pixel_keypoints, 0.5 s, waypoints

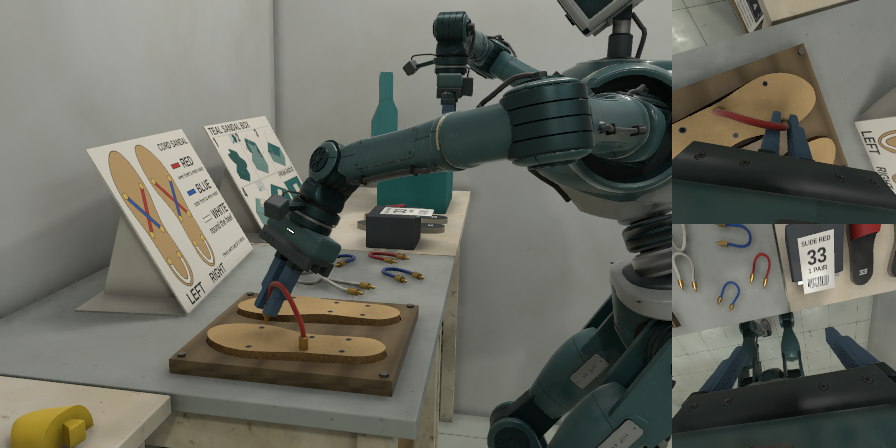R 229 -183 1368, 0 98 21, 21 -21 95, 110. L -93 109 920, -45 89 10, -61 -39 69, 11. Base. Camera 375, 0 -98 -21

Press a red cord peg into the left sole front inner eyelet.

L471507505424611505432623514 B500500500
